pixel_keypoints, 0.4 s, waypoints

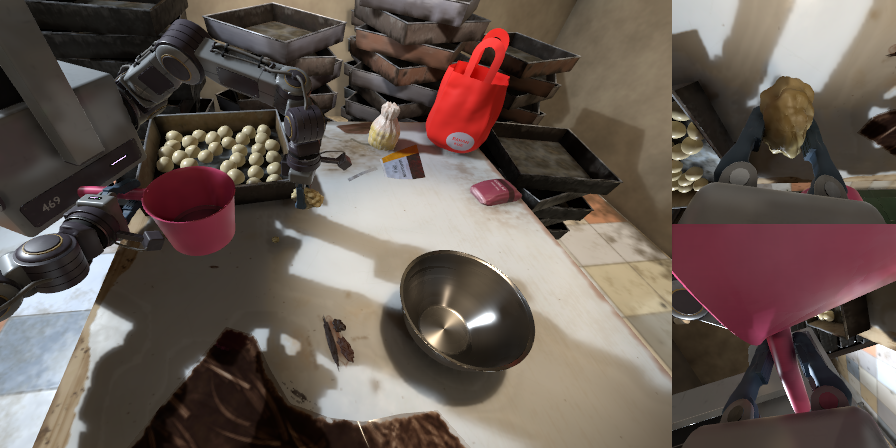R -362 -55 538, 4 -59 80, -8 80 59, 16. L -75 -63 689, -9 69 72, -16 71 -69, 31. Base. Camera 638, 9 -69 -72

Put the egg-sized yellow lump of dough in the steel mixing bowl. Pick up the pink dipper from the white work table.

R250515499296445507300460491 L467390499465467503469448496 B595561426
